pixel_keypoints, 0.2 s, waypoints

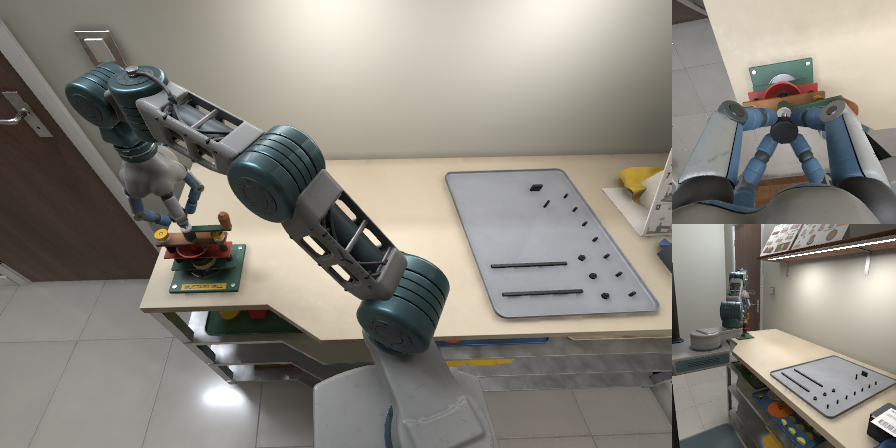R -330 -22 666, 0 62 78, 62 61 -49, 30, tips 0 -24 157, 24 0 157, 0 25 157, -24 0 157. Base. Head -3 52. Camera 733, 0 -62 -78

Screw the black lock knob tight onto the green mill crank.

R316418500339475495345490506t500506498i490500496m500489495r510500496 B500500500 E500500
